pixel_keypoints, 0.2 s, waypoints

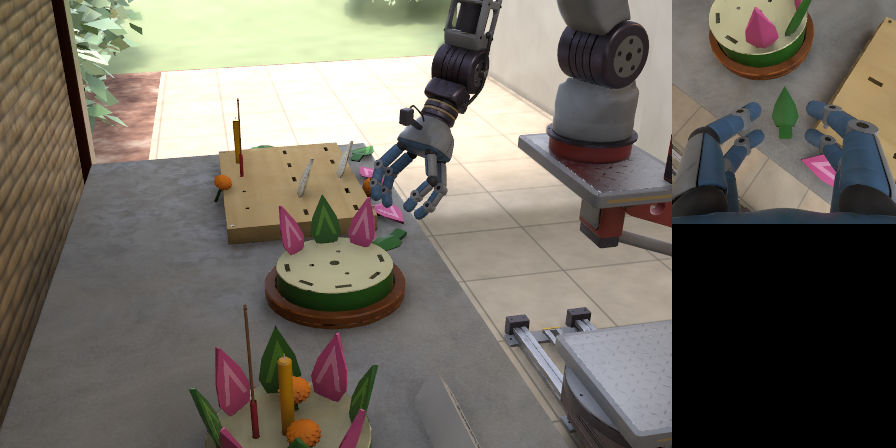R 106 -38 1226, -42 91 -7, -73 -29 62, 49, tips 18 -33 147, 18 33 147, -18 33 146, -18 -33 147. Base. Camera 1379, -2 -90 -43

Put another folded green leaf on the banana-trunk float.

R590373501576476502547460500t500503500i500496500m500497500r500504500 B500500500
